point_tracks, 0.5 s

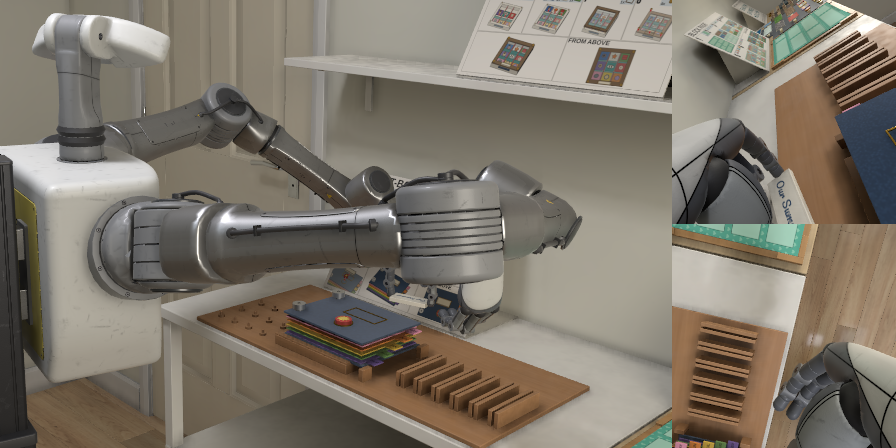R 185 106 1375, -33 19 93, 13 98 -16, 40, tips 14 23 134, 25 78 136, 7 79 135, -11 79 131. L 151 145 1825, -2 96 27, -86 -15 48, 51, tips 11 -5 134, 16 -96 135, 7 -48 68, -11 -46 60. Base. Camera 697, 3 -97 -26
0: (494.7, 282.1, 1.264)
1: (453.2, 273.2, 1.380)
2: (459.0, 312.1, 1.370)
3: (0.014, 0.023, 0.134)
4: (0.025, 0.078, 0.136)
5: (0.007, 0.079, 0.135)
6: (-0.011, 0.079, 0.131)
10: (412.1, 237.9, 1.793)
11: (393.7, 291.3, 1.843)
12: (425.5, 298.1, 1.808)
13: (0.011, -0.005, 0.134)
14: (0.016, -0.096, 0.135)
15: (0.007, -0.048, 0.068)
16: (-0.011, -0.046, 0.060)
base: (0.000, 0.000, 0.000)

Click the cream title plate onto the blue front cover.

0: (494.7, 282.1, 1.264)
1: (453.3, 273.2, 1.380)
2: (459.1, 312.2, 1.371)
5: (0.007, 0.079, 0.136)
6: (-0.011, 0.079, 0.132)
10: (397.3, 230.9, 1.758)
11: (389.1, 284.7, 1.814)
12: (400.4, 293.6, 1.764)
13: (0.011, -0.016, 0.134)
14: (0.017, -0.085, 0.135)
16: (-0.011, -0.047, 0.060)
